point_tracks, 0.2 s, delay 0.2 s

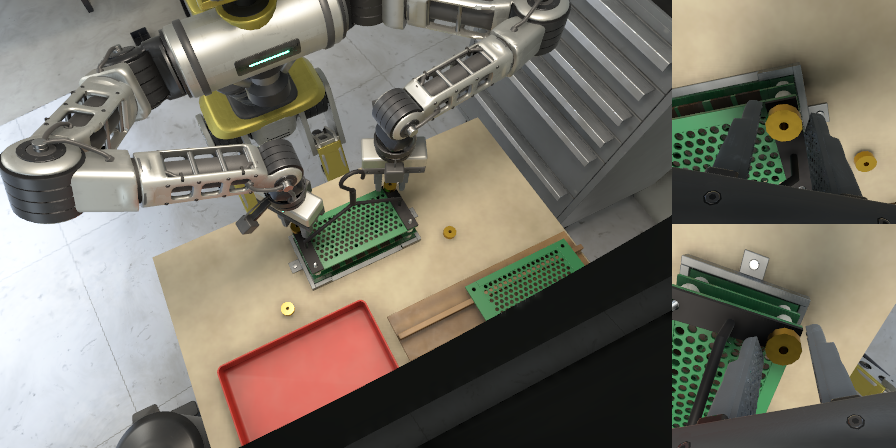R -74 3 853, 5 43 90, -85 -46 26, 34. L 105 -78 881, 5 43 90, 100 -3 -5, 34. Base. Camera 850, -5 -43 -90
0: (286.3, 193.6, 0.745)
1: (307.6, 231.2, 0.846)
2: (283.9, 217.8, 0.860)
10: (392.9, 146.9, 0.773)
11: (403.2, 182.3, 0.880)
12: (375.2, 183.1, 0.882)
base: (0.000, 0.000, 0.000)

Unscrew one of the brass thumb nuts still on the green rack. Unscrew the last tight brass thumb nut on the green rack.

0: (286.4, 193.6, 0.745)
1: (300.2, 226.7, 0.851)
2: (291.2, 222.2, 0.856)
10: (392.8, 147.7, 0.773)
11: (394.2, 183.0, 0.881)
12: (383.9, 183.8, 0.882)
